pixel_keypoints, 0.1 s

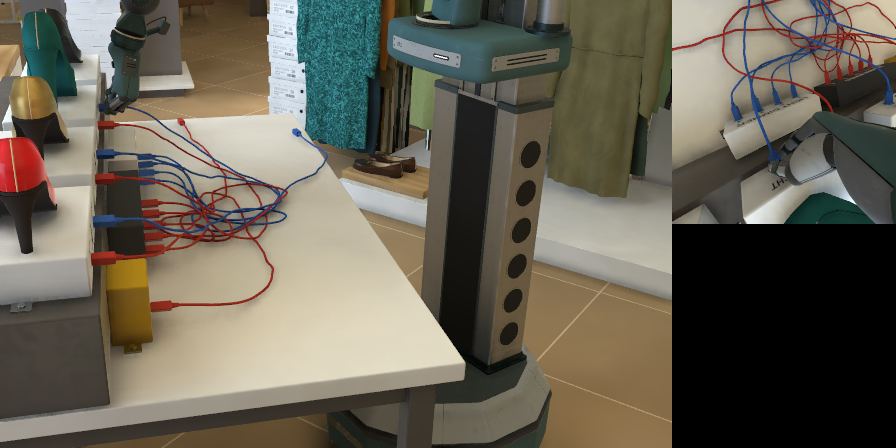R -461 -242 1667, -63 42 65, 25 91 -34, 0, tips 19 38 124, 17 59 126, 7 45 63. Base. Camera 628, 2 -91 -41

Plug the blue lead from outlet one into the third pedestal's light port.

R298274499269314499270327499t501528487i504469485m500500500 B500500500
